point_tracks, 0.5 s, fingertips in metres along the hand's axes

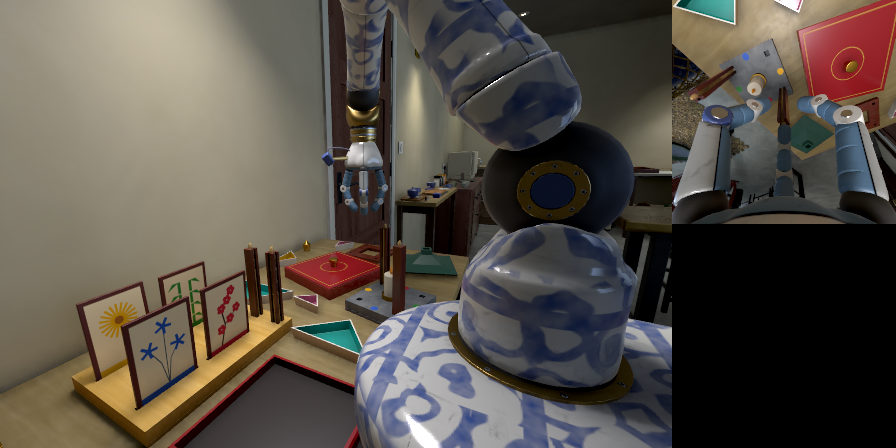R 67 -41 715, 3 97 24, 10 -24 97, 36, tips 0 -26 147, 23 13 147, -23 14 147. Base. Camera 364, -3 -97 -23
0: (362.6, 154.2, 0.687)
1: (363.0, 207.9, 0.688)
2: (363.1, 203.6, 0.742)
3 thumb: (0.000, -0.026, 0.147)
4 index: (0.023, 0.013, 0.147)
5 middle: (-0.023, 0.014, 0.147)
base: (0.000, 0.000, 0.000)

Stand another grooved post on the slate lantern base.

0: (311.8, 152.1, 0.638)
1: (316.1, 209.8, 0.639)
2: (312.3, 205.5, 0.692)
4 index: (0.022, 0.012, 0.147)
